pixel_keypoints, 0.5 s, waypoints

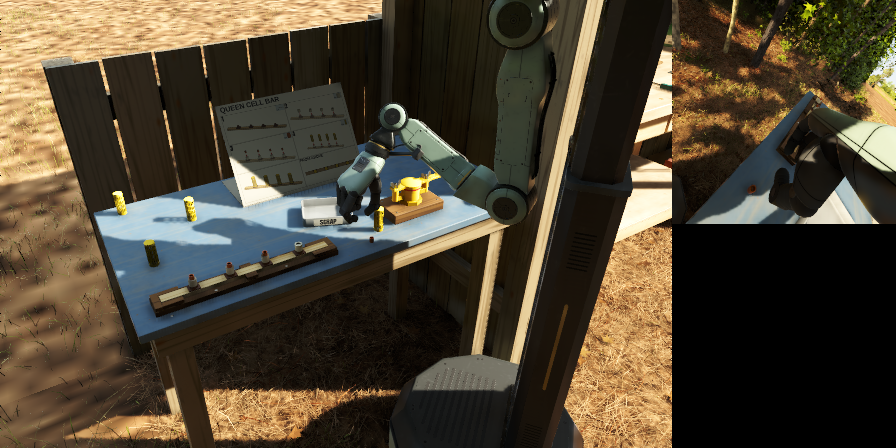R 63 -14 1372, 1 84 54, -77 35 -54, 13, tips 22 34 128, 23 79 131, 8 52 90, -13 48 80. Base. Camera 1641, -2 -85 -53

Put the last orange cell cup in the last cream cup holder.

R523450517527508514520513518t500500500i500500500m500500500r500500499 B500500500
